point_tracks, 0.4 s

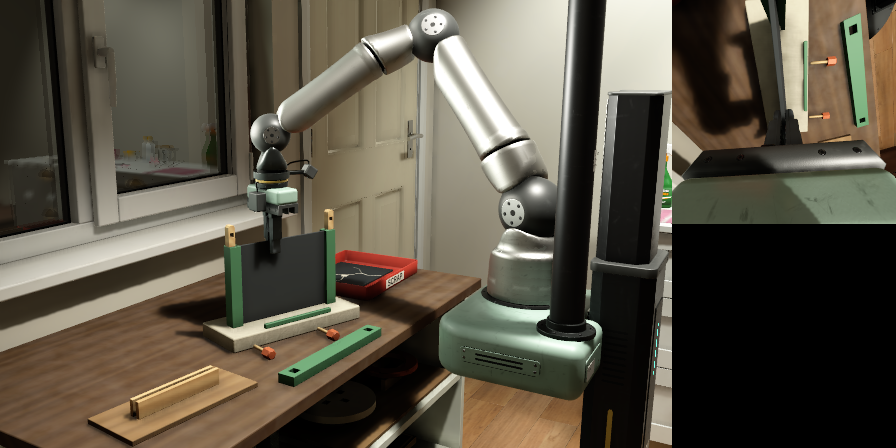R -125 45 1427, 0 98 21, 63 16 -76, 4. Camera 515, 0 -98 -21
0: (270.8, 185.9, 1.402)
1: (268.7, 244.5, 1.437)
2: (275.6, 246.7, 1.418)

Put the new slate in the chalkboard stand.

0: (271.0, 185.9, 1.402)
1: (263.9, 242.8, 1.450)
2: (281.0, 248.5, 1.404)
